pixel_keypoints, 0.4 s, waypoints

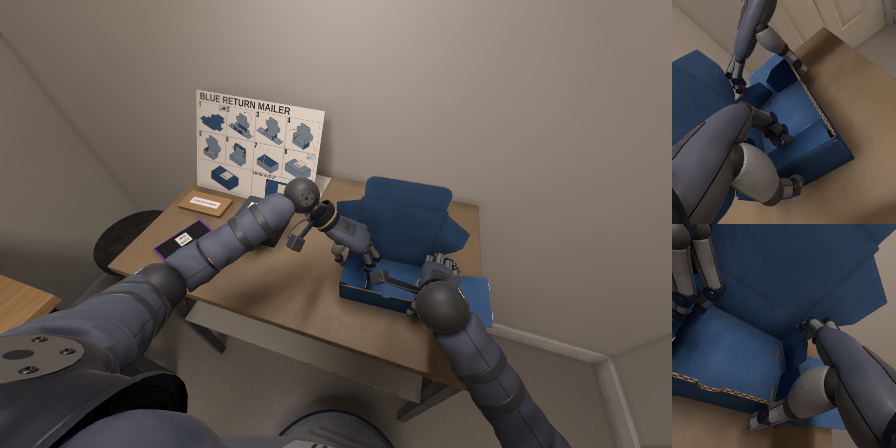R 193 156 608, 4 60 80, 43 -73 53, 96, tips 26 -4 125, 22 129 107, 3 130 107, -13 130 105, -31 124 84. L 45 98 654, 9 67 73, -96 -13 24, 42, tips 15 -17 124, 24 -71 125, 6 -78 125, -10 -40 66, -22 -39 59. Base. Head 17 49. Camera 613, 0 -66 -75

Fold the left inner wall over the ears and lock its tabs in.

R597563509577636503590571506t500501500i500501500m501497503r500500500l500500499 L528522517505558511525568532t500492500i499503499m500506499r500500498l501500498 B500500500
